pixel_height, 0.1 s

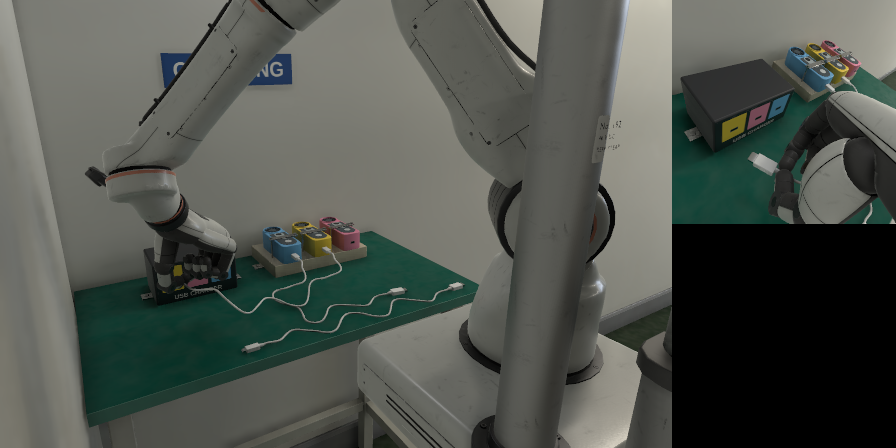R -282 377 780, -27 95 12, 51 3 86, 0, tips 24 58 154, 26 77 156, 9 62 99, -15 58 88, -31 57 80. Base. Camera 460, 0 31 95, 100 1 0

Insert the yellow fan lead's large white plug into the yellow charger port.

R181286081495518498501t501503499i500498499m500500500r500500500l501500500 B500500500
